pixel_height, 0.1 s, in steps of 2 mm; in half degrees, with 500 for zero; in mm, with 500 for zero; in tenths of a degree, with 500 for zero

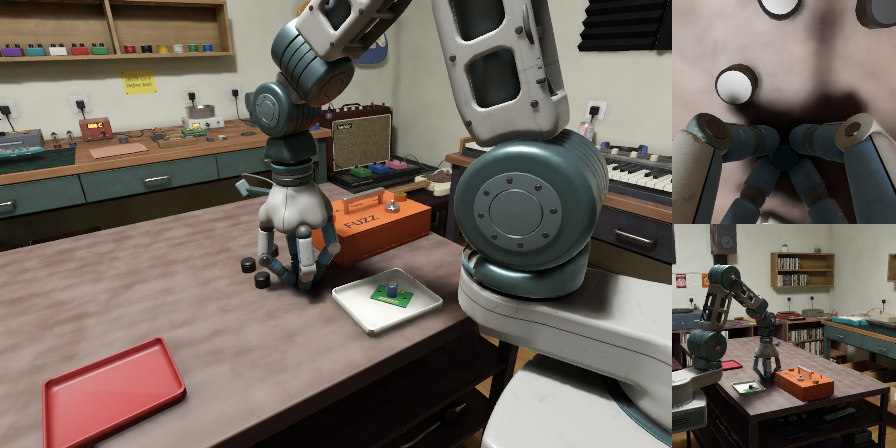R -65 324 535, 1 100 1, 95 -1 30, 18, tips 0 -18 156, 19 0 157, 0 19 158, -18 0 157. Base. Camera 1222, -1 41 91, 100 3 0

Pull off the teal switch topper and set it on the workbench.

R301273449500500500506t500496500i504500500m500504500r496500500 B500500500
